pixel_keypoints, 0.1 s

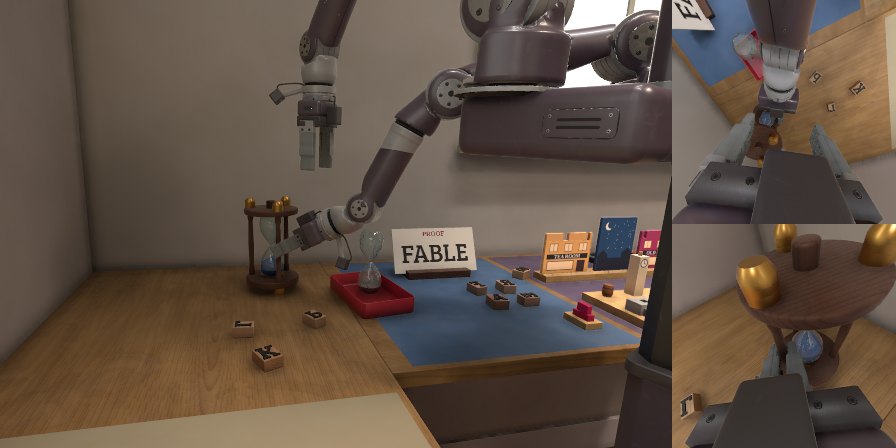R -128 58 961, -84 41 36, 32 -17 93, 12. L -39 -126 879, -3 98 21, -37 18 -91, 80. Base. Camera 365, 3 -98 -21

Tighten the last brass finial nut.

R486506500438542489449533512 L481319500 B500500500
